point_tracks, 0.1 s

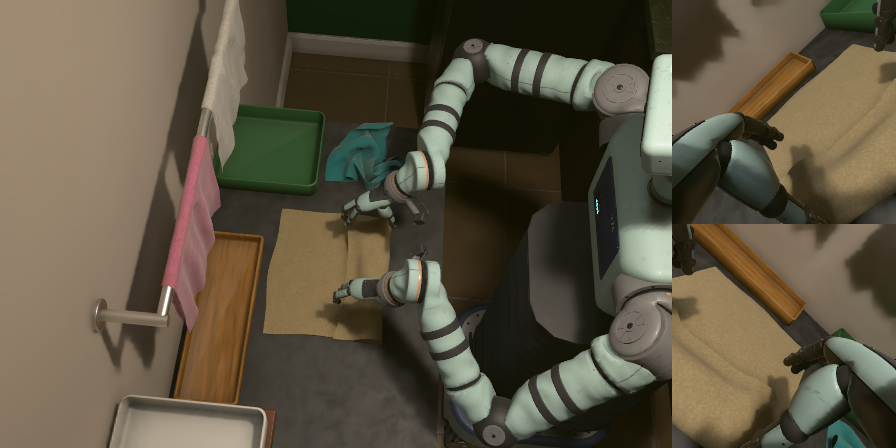R 71 -1 1561, 0 55 83, -100 -8 5, 81, tips 12 -10 103, 18 88 105, 3 89 105. L 56 147 1483, 2 37 93, 99 9 -5, 81, tips 13 11 103, 18 -89 104, 3 -90 106. Base. Camera 1471, 2 -46 -89
0: (371.2, 188.5, 1.460)
1: (393.0, 224.3, 1.558)
2: (344.8, 220.6, 1.563)
3: (0.012, -0.010, 0.103)
4: (0.018, 0.088, 0.105)
5: (0.003, 0.089, 0.105)
10: (364.2, 278.9, 1.372)
11: (388.4, 299.5, 1.481)
12: (337.8, 294.9, 1.486)
13: (0.013, 0.011, 0.103)
14: (0.018, -0.089, 0.104)
15: (0.003, -0.090, 0.106)
base: (0.000, 0.000, 0.000)

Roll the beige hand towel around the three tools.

0: (375.6, 189.5, 1.460)
1: (395.5, 225.6, 1.558)
2: (347.3, 221.2, 1.561)
3: (0.012, -0.011, 0.104)
4: (0.018, 0.089, 0.105)
5: (0.003, 0.090, 0.105)
10: (368.6, 279.4, 1.372)
11: (391.2, 300.0, 1.482)
12: (340.7, 295.0, 1.485)
13: (0.013, 0.011, 0.104)
